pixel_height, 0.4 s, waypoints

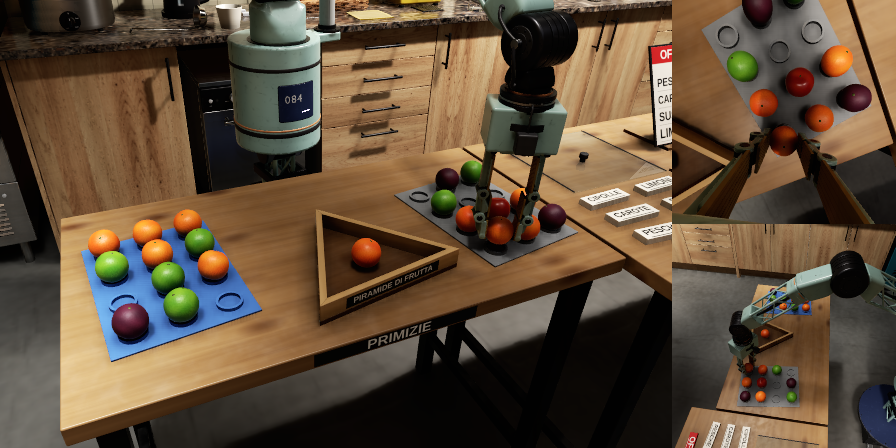R 320 531 851, 0 100 -1, 99 0 -11, 51. Base. Camera 591, 1 53 85, 100 -2 0

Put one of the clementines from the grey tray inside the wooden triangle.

R475211103500479500498 B500500500
